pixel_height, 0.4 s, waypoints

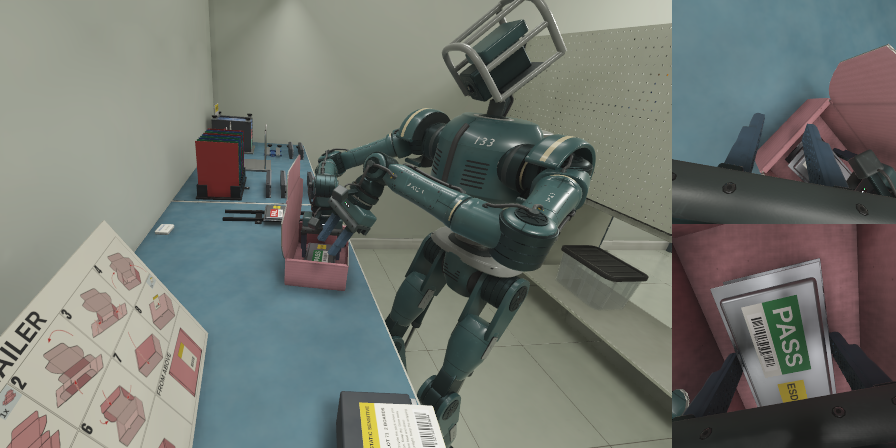R 2 498 891, 2 100 0, -100 2 3, 87. L 17 368 713, -46 89 -1, -51 -26 82, 40. Base. Camera 532, 4 41 91, 100 -9 0

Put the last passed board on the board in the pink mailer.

R320254032500500500496 L328242164 B500500500
